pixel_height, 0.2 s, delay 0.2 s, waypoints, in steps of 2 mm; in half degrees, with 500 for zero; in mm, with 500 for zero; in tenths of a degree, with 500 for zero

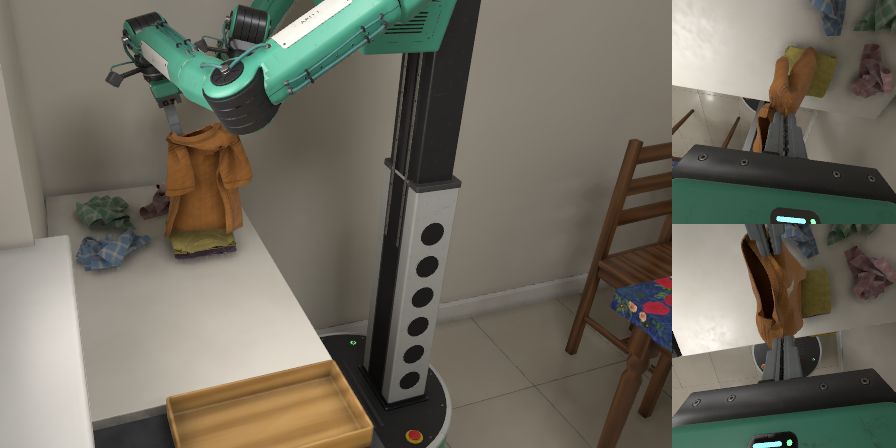R -200 510 1358, -19 98 -8, -38 0 92, 2. L -310 523 1316, 21 98 7, -38 2 93, 3. Base. Camera 1633, 3 49 87, 100 -7 0

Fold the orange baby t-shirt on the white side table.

R229119562500501501500 L175128555500500500499 B500500500
